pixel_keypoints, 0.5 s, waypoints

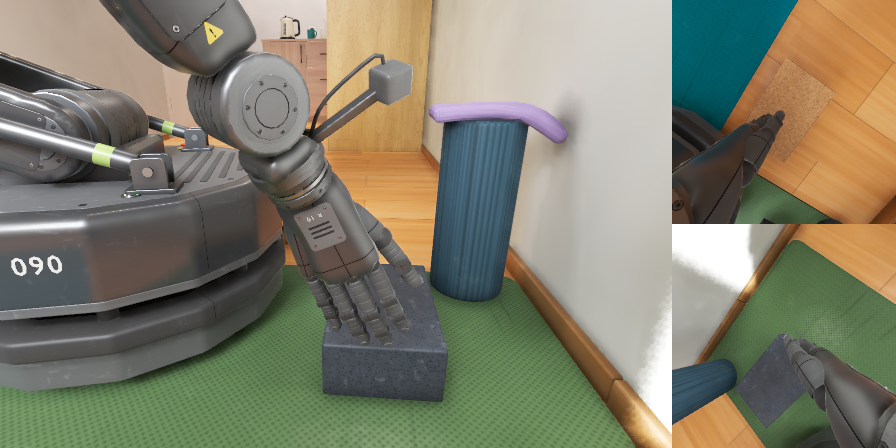R 35 22 441, 27 10 96, 32 93 -18, 30, tips 55 104 74, 26 143 97, 4 153 102, -18 145 97, -40 122 87. L -88 -153 939, 79 61 -9, 48 -70 -54, 30, tips 56 -104 75, 27 -144 97, 4 -153 102, -17 -145 97, -40 -125 83. Camera 372, 0 -94 -34

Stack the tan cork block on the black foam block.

R502517501523500499535554501t500500501i500499500m500500500r500500501l500502497 L420362585459399623446420611t500500500i500501500m500500500r500500500l500499500
